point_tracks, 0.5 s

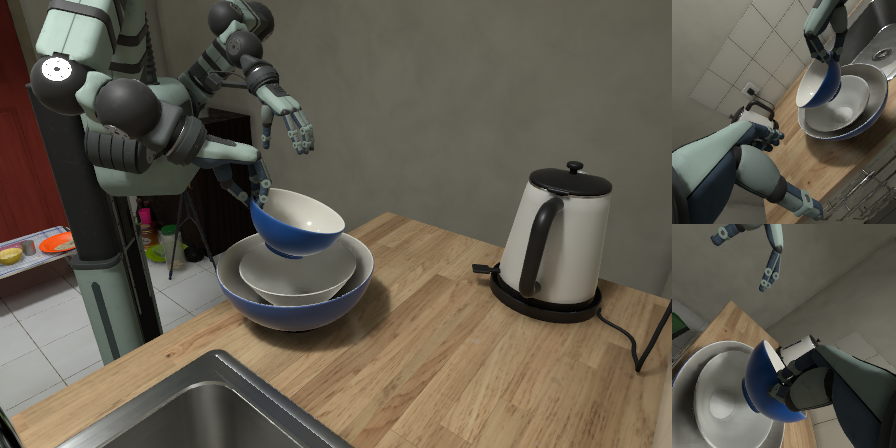R -123 -35 623, 27 84 48, 86 -43 27, 0, tips 14 33 104, 18 45 106, 2 41 104, -11 41 102. L -101 -149 806, 5 93 37, -76 -20 62, 81, tips 12 11 103, 18 -89 104, 4 -89 105, -11 -90 102. Camera 443, 0 -90 -43
0: (220.2, 122.2, 0.565)
1: (246.1, 202.0, 0.620)
2: (258.4, 196.4, 0.625)
3: (0.014, 0.033, 0.104)
4: (0.018, 0.045, 0.106)
5: (0.002, 0.041, 0.104)
6: (-0.011, 0.041, 0.102)
10: (275.8, 79.7, 0.762)
11: (265.1, 143.4, 0.837)
12: (301.1, 147.8, 0.775)
13: (0.012, 0.011, 0.103)
14: (0.018, -0.089, 0.104)
15: (0.004, -0.089, 0.105)
16: (-0.011, -0.090, 0.102)

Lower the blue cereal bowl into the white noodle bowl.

0: (219.2, 166.9, 0.594)
1: (246.5, 238.2, 0.650)
2: (258.4, 232.1, 0.655)
3: (0.011, 0.062, 0.088)
4: (0.016, 0.022, 0.095)
5: (0.004, 0.034, 0.099)
6: (-0.010, 0.035, 0.099)
10: (275.7, 79.6, 0.762)
11: (265.1, 143.4, 0.837)
12: (300.9, 147.7, 0.775)
13: (0.013, 0.010, 0.104)
14: (0.018, -0.089, 0.105)
15: (0.004, -0.090, 0.105)
16: (-0.011, -0.089, 0.102)
